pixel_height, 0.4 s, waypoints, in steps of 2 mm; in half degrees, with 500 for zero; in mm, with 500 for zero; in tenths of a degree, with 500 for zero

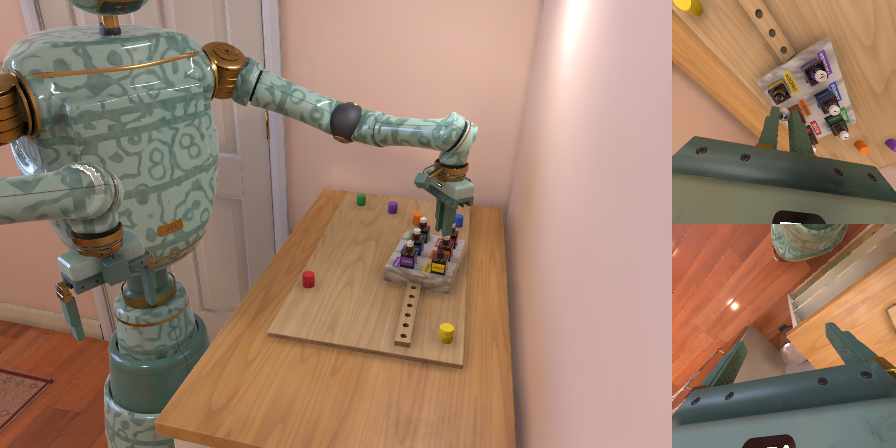R -345 498 668, 0 100 0, 66 0 75, 110. L 237 518 1004, -1 100 1, -42 -2 91, 14. Base. Camera 1526, 0 45 89, 100 0 0

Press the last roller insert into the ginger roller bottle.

R115312514 L443238493499503499486 B500500500
